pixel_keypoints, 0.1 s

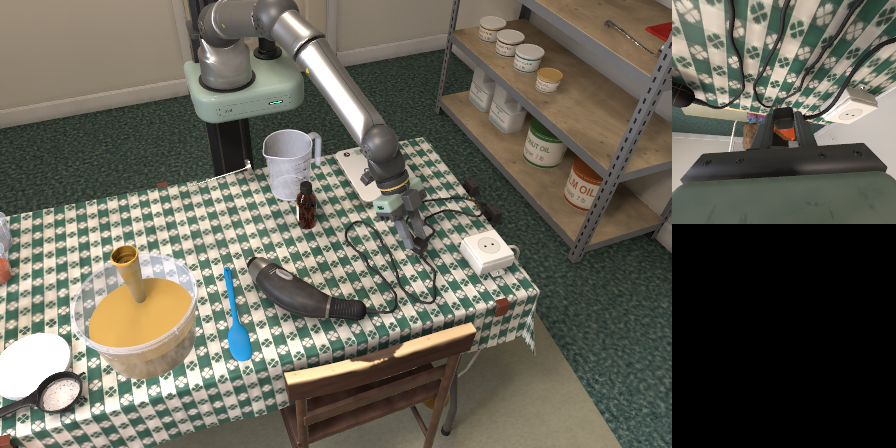R 170 31 1199, 37 86 34, 70 -50 51, 29. Base. Camera 965, 1 -71 -70

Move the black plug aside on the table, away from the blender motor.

R565439495581517501590501498 B500500500
